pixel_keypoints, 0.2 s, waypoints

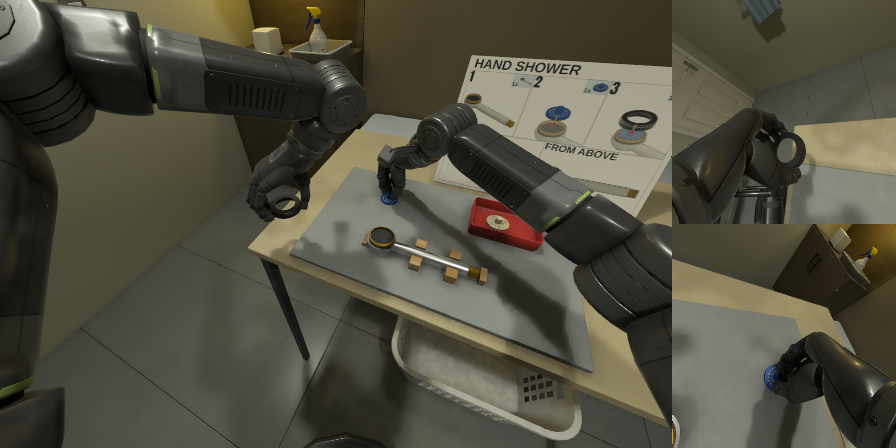R 132 -77 620, 5 70 71, -43 -63 65, 16, tips 15 31 124, 21 62 126, 4 63 125, -12 62 122, -28 64 110. L -97 -36 489, 4 70 71, 100 -9 3, 52, tips 16 -13 124, 22 -81 125, 4 -79 125, -12 -73 122, -27 -75 109. Base. Camera 430, -4 -70 -71

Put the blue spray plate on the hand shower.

R559386504556457508550448499t500504500i500493500m500495500r500494500l501494500 L435386500463468499434473500t502475496i499516498m500508499r500500500l500500500 B500500500
